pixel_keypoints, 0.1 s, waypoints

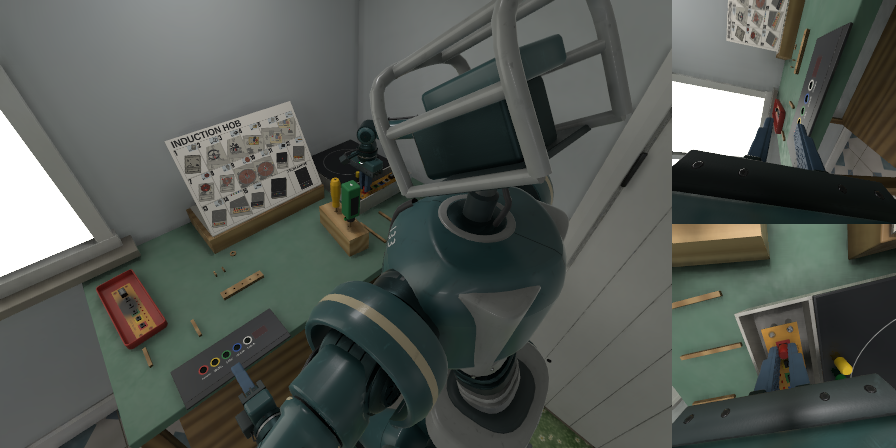R 103 -132 1161, 1 74 67, -63 -51 58, 13. L -197 314 680, -62 -39 67, 12 80 58, 30. Base. Camera 1488, -3 -74 -67

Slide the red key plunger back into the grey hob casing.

R530399500532447497524439503 L433792500 B500499500
